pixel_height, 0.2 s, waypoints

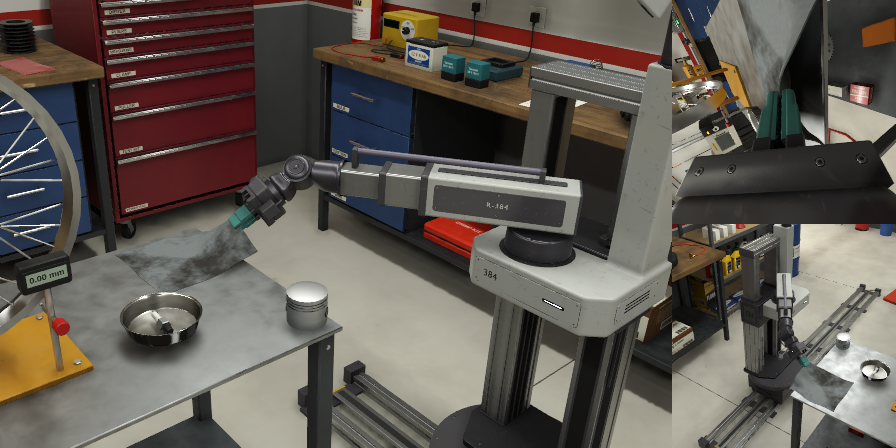R -206 707 1493, -76 56 -34, 44 82 37, 2. Base. Camera 775, 1 43 90, 100 -3 0

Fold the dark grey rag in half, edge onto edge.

R236222068500500500498
